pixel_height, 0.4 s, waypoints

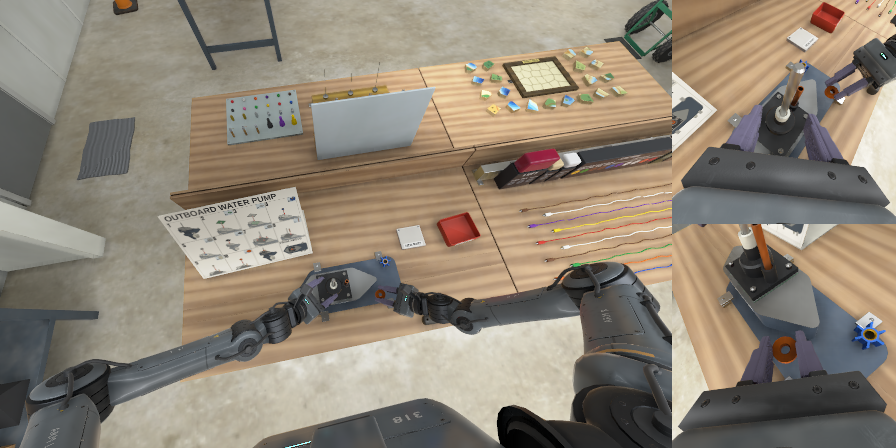R 160 897 80, -72 64 25, 33 0 94, 33. L -32 807 87, 58 64 50, 65 0 -76, 60. Base. Head -12 69. Camera 966, 0 93 36, 100 0 0

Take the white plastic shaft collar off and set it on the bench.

R380294029500500500494 L332284128500499500483 B500500500
